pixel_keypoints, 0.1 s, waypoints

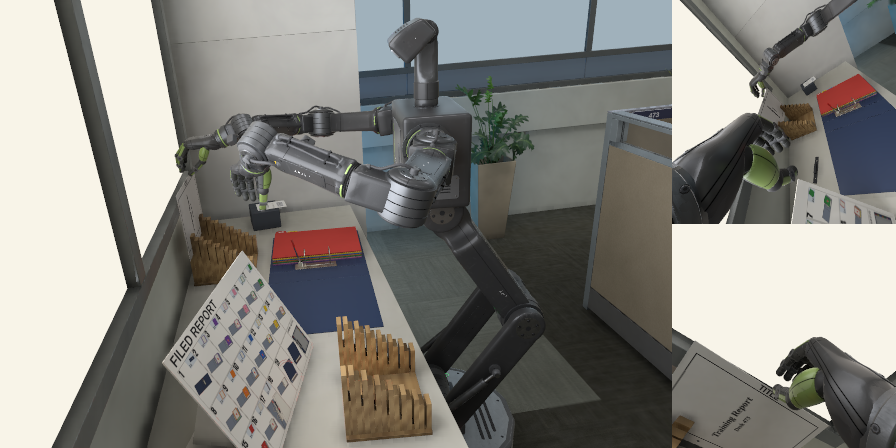R -460 -166 1603, -45 84 31, -89 -38 -26, 12, tips 15 33 125, 21 60 125, 4 60 125, -12 61 121, -28 63 109. L -171 -54 1169, -2 81 59, 35 56 -75, 29, tips 15 -25 124, 21 -69 125, 4 -69 125, -12 -70 122, -27 -72 109. Base. Camera 775, -7 -92 -38

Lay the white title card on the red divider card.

R365371506357427506344419505t500499500i500500500m500500500l500500500 L420392500426469503421455498t500501500i500501500m500500500r500499500l500500500 B500500500
